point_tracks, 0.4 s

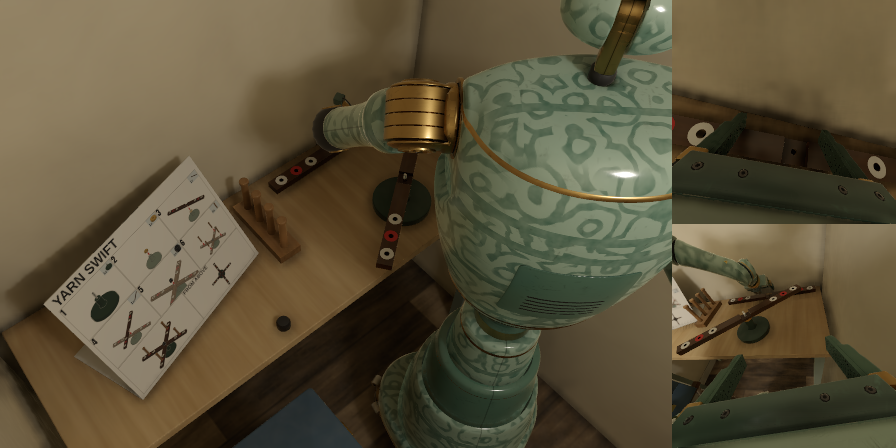R 490 -137 1400, -68 -14 72, 62 -62 47, 110. L 0 -249 1706, -46 1 89, 75 -54 39, 100. Base. Camera 1261, 0 -60 -80
0: (610.0, 165.2, 1.314)
1: (542.3, 178.6, 1.370)
2: (569.3, 144.7, 1.431)
10: (356.9, 124.2, 1.599)
11: (351.4, 120.1, 1.729)
12: (318.3, 141.5, 1.682)
base: (0.000, 0.000, 0.000)

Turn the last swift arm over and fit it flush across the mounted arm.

0: (610.0, 165.3, 1.314)
1: (542.4, 178.6, 1.369)
2: (569.3, 144.8, 1.431)
10: (356.9, 129.4, 1.614)
11: (351.2, 125.0, 1.744)
12: (318.6, 146.6, 1.697)
